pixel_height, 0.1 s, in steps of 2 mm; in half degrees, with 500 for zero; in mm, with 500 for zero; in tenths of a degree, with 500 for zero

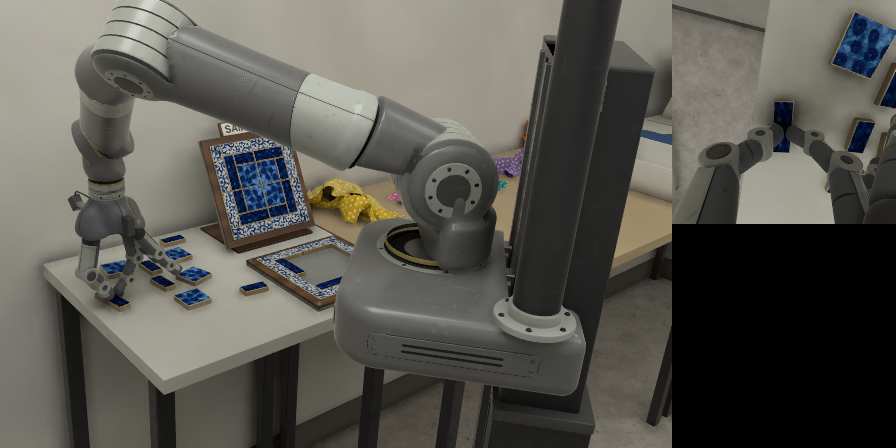R -360 649 1206, 0 100 0, 64 0 77, 2, tips 0 -13 176, 30 121 160, 0 13 178, -30 118 163. Base. Camera 1482, 2 39 92, 100 -6 0

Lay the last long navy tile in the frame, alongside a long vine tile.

R114278423500502500498t500503498i500495504m500494498r500498502 B500500500
